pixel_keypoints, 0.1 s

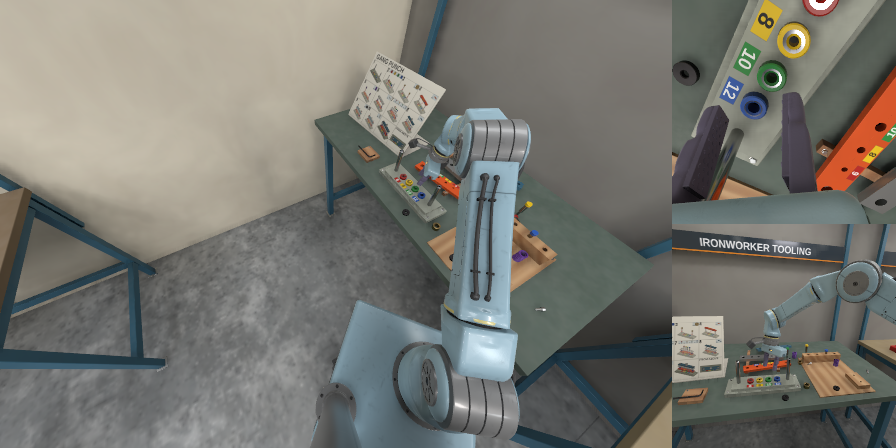R 322 -189 838, -24 46 86, 31 -80 52, 41. Camera 699, 0 -54 -84

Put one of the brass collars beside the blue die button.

R615376439589423446591406447
